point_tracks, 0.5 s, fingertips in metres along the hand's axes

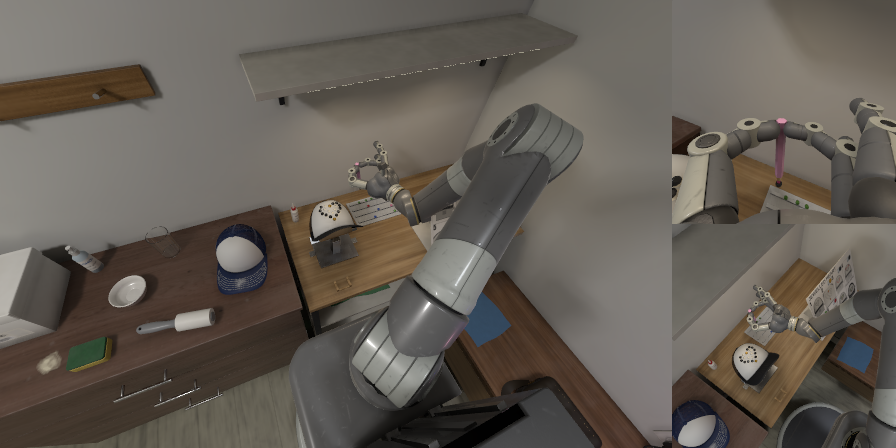R 79 -209 952, -59 -60 54, 79 -56 23, 3, tips 0 -17 158, 30 94 176, 0 9 161, -30 95 177. Camera 1709, 0 -60 -80
0: (380.0, 181.8, 0.888)
1: (354.6, 166.0, 0.950)
2: (359.7, 162.6, 0.955)
3 thumb: (0.000, -0.017, 0.158)
4 index: (0.030, 0.094, 0.176)
5 middle: (0.000, 0.009, 0.161)
6 ring: (-0.030, 0.095, 0.177)

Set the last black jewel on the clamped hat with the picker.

0: (359.7, 172.4, 0.810)
1: (324.3, 169.2, 0.857)
2: (327.0, 164.9, 0.866)
3 thumb: (0.000, -0.010, 0.155)
5 middle: (0.000, -0.005, 0.152)
